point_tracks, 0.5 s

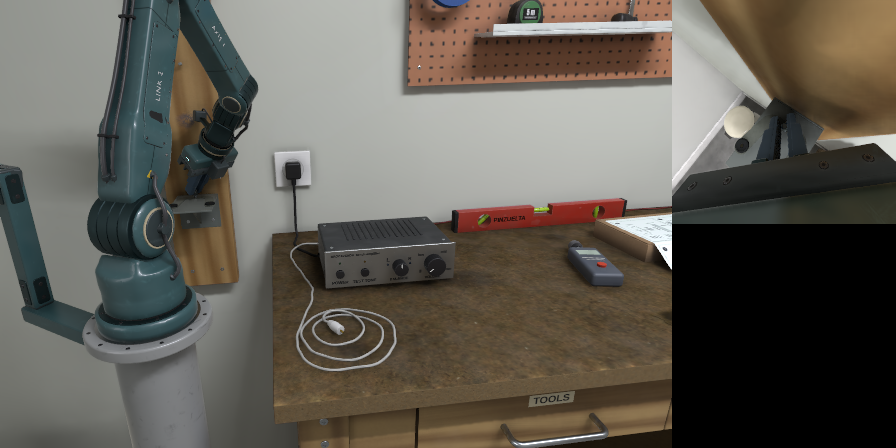R -312 -81 1035, -50 60 62, 60 -28 75, 10. Camera 1271, -3 -94 -34
0: (211.7, 148.1, 0.960)
1: (187.7, 188.0, 1.024)
2: (199.1, 184.9, 1.047)

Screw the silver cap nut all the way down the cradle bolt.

0: (191.8, 150.9, 0.937)
1: (187.0, 187.1, 1.031)
2: (199.7, 185.6, 1.040)
